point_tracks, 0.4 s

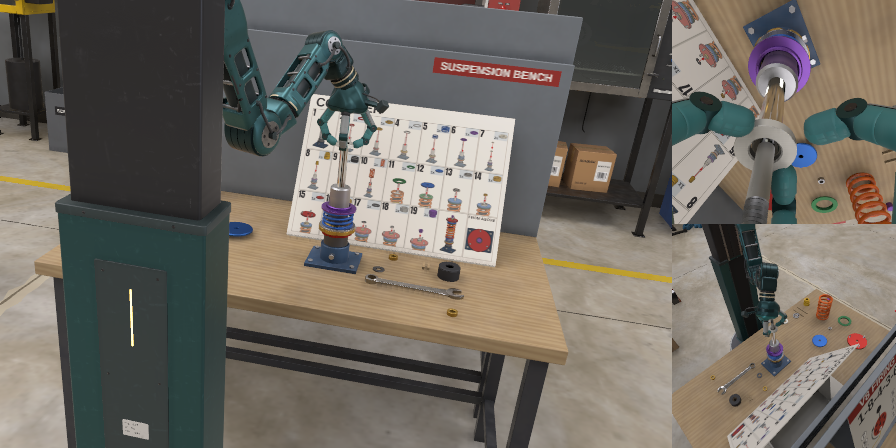R 19 -175 1496, -8 91 41, -91 10 -40, 40, tips 0 -30 137, 20 12 133, -27 15 136. Base. Camera 692, 9 -92 -37
0: (347.8, 96.9, 1.447)
1: (354.6, 147.1, 1.508)
2: (331.5, 148.5, 1.484)
3: (0.000, -0.030, 0.137)
4: (0.020, 0.012, 0.133)
5: (-0.027, 0.015, 0.136)
base: (0.000, 0.000, 0.000)

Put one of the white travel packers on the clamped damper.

0: (346.4, 107.4, 1.427)
1: (351.6, 151.3, 1.511)
2: (334.0, 154.5, 1.495)
3: (0.000, -0.025, 0.135)
5: (-0.020, 0.012, 0.133)
